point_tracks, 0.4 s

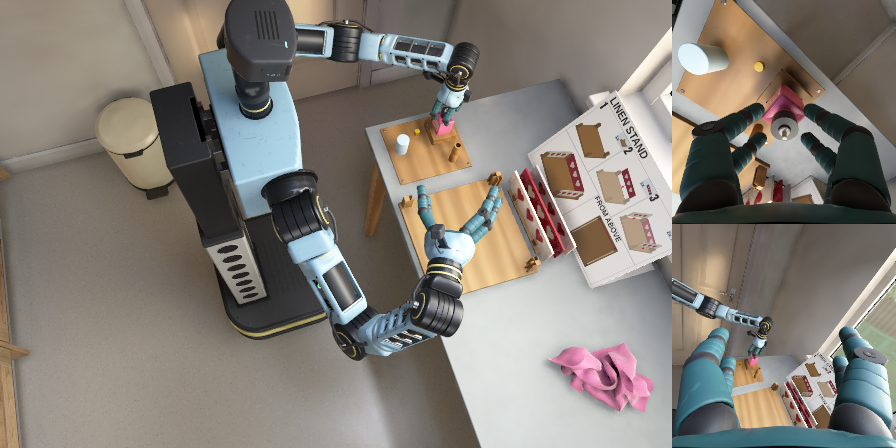R 221 -47 1029, 26 -87 42, 89 5 -45, 112, tips 19 -66 131, 19 66 131, -19 66 131, -19 -66 131. L 306 -311 1584, -1 37 93, 55 -77 31, 40, tips 19 28 131, 19 -28 131, -19 -28 131, -19 28 131. Base. Camera 1475, 1 -36 -93
0: (446.1, 256.7, 0.979)
1: (422.5, 196.1, 1.059)
2: (494.9, 197.9, 1.000)
3: (0.019, -0.066, 0.131)
4: (0.019, 0.066, 0.131)
5: (-0.019, 0.066, 0.131)
6: (-0.019, -0.066, 0.131)
10: (454.0, 85.1, 1.472)
11: (450.6, 103.1, 1.593)
12: (440.0, 118.5, 1.575)
13: (0.019, 0.028, 0.131)
14: (0.019, -0.028, 0.131)
15: (-0.019, -0.028, 0.131)
16: (-0.019, 0.028, 0.131)
base: (0.000, 0.000, 0.000)

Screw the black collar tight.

0: (446.1, 256.7, 0.979)
1: (422.5, 196.2, 1.059)
2: (494.9, 198.0, 1.000)
10: (454.1, 85.2, 1.472)
11: (439.6, 102.3, 1.594)
12: (451.1, 118.8, 1.575)
